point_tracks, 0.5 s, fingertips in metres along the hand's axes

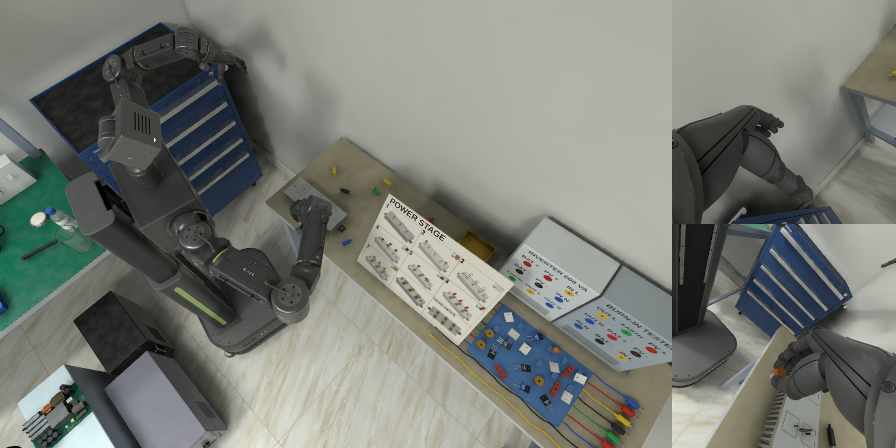R -120 -12 1274, 7 47 88, -71 -60 38, 7, tips 14 31 103, 20 51 105, 6 51 105, -8 36 47, -18 35 43. L -370 -527 1328, 6 47 88, -82 53 -22, 81, tips 13 10 103, 18 -89 104, 3 -90 105, -11 -90 102, -24 -88 86. Base. Camera 1211, -7 -47 -88
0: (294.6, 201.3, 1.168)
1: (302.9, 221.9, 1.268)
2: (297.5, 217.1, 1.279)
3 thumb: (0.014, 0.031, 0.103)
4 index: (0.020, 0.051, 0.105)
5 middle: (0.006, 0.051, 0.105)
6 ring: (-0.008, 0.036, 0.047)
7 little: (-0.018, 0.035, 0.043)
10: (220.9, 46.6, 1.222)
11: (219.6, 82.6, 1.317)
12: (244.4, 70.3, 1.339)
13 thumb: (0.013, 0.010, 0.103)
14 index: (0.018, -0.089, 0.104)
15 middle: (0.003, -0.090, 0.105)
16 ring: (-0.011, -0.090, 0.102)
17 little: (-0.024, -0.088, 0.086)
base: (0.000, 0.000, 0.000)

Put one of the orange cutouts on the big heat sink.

0: (306.7, 197.3, 1.171)
1: (311.9, 218.4, 1.272)
2: (310.9, 213.5, 1.281)
3 thumb: (0.016, 0.049, 0.095)
4 index: (0.018, 0.040, 0.101)
5 middle: (0.005, 0.044, 0.101)
6 ring: (-0.009, 0.036, 0.047)
7 little: (-0.018, 0.035, 0.042)
10: (220.9, 46.7, 1.222)
11: (219.7, 82.6, 1.317)
12: (244.4, 70.3, 1.339)
